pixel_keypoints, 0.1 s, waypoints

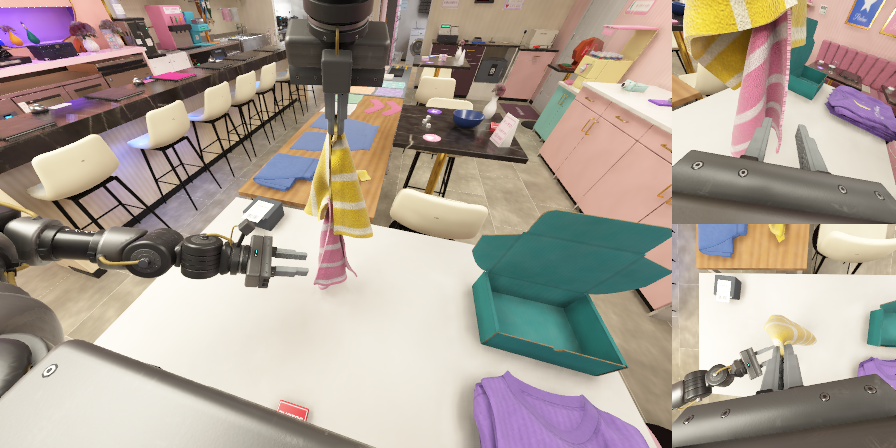R 0 -155 348, -2 45 89, 100 2 1, 3. L -80 94 530, 93 14 35, 16 70 -70, 34. Base. Head 15 45. Camera 674, 0 -71 -71

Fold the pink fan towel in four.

R504210509495350506506351506 L434553533485571536483548525 B499500500 E501500
